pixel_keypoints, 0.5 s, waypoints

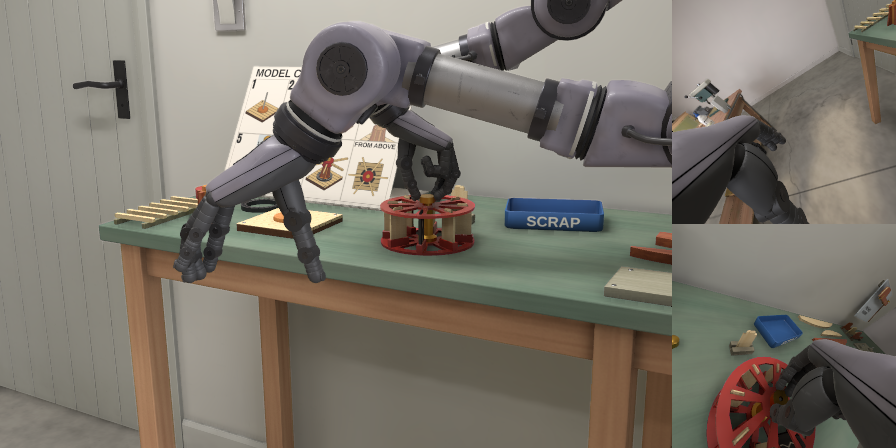R 144 -52 1311, 3 97 25, 99 -7 15, 18, tips 15 31 124, 22 64 125, 5 64 125, -11 40 66, -27 38 59. L -77 43 805, 3 97 25, 96 4 -27, 96, tips 15 12 123, 26 -105 124, 5 -106 125, -16 -106 122, -40 -102 103. Base. Camera 1190, -3 -97 -25

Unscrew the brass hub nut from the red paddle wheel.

R587345500582457499592455501t502520492i499489496m500487495r500500494l500500495 L415383500t500500500
